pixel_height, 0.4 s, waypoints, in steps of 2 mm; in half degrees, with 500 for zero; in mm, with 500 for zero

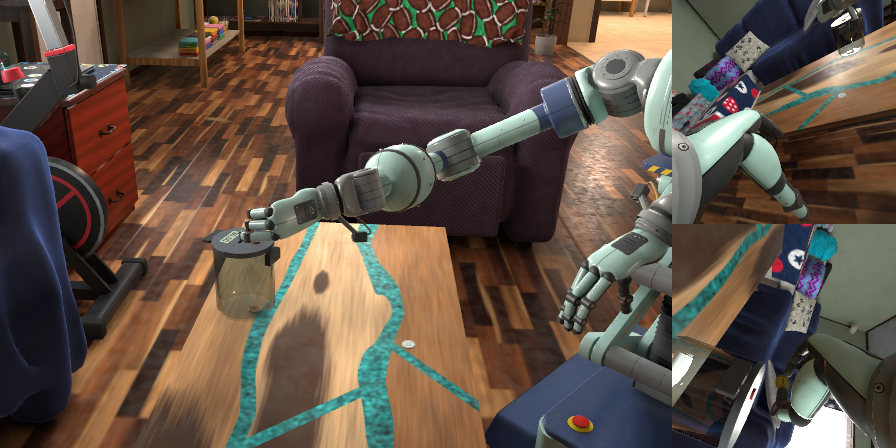R -150 483 1064, -86 30 42, -45 -5 -89, 9, tips 18 29 107, 18 63 108, 7 44 65, -10 42 58. L 396 522 861, -6 100 -1, 92 6 39, 96, tips 15 12 123, 21 -106 124, 4 -106 125, -13 -107 122. Camera 1083, 0 41 91, 100 -1 0

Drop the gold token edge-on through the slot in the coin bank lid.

R237224296511493511491t500503498i501496498m500500500r500500500 L596312281500500500500
